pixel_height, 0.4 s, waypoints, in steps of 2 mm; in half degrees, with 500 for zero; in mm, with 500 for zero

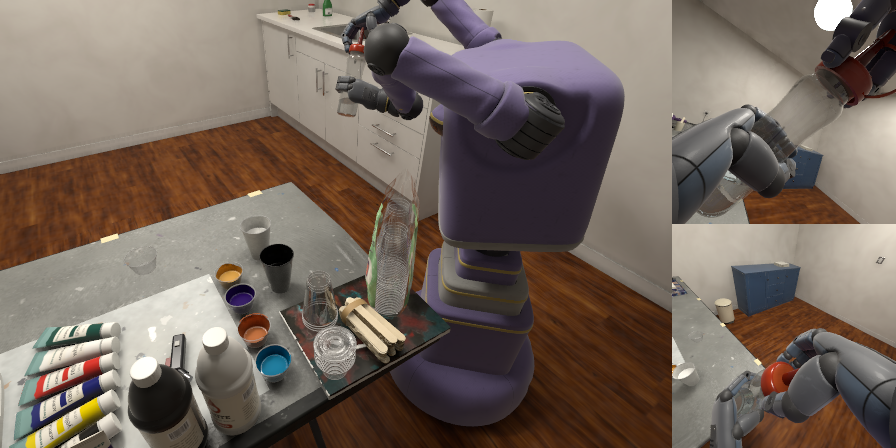R 63 242 1110, -19 87 -46, -83 11 54, 41, tips 18 12 106, 26 68 107, 7 68 107. L 19 340 1086, -66 23 71, 71 49 50, 0, tips 16 -28 100, 26 -42 102, 7 -42 102. Camera 1439, 0 61 80, 100 -1 0

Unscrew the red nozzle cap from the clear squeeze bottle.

R358047599513438534485t501551475i500463483m500478494 L341086550500501500500t503467483i500521485m500500502
